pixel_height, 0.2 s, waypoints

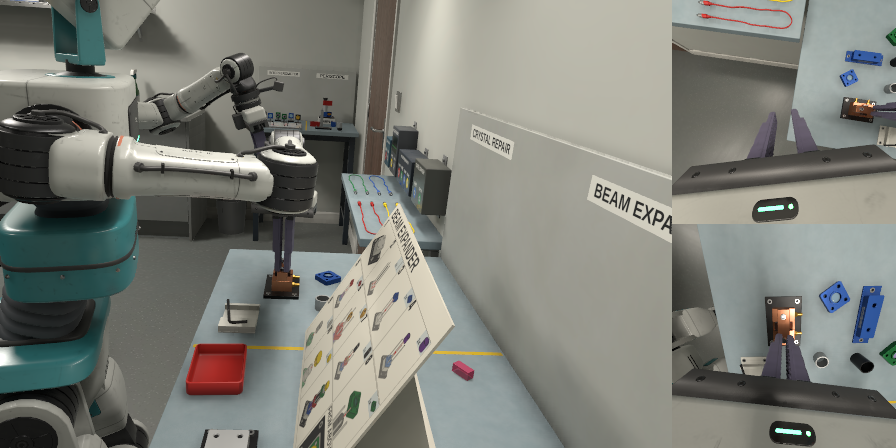R -88 430 1010, 0 100 0, 99 0 -11, 8. L -155 284 1273, 29 95 11, 34 0 -94, 28. Base. Camera 497, 2 31 95, 100 -6 0

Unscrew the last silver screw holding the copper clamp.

R282264066500442500492 L268169213
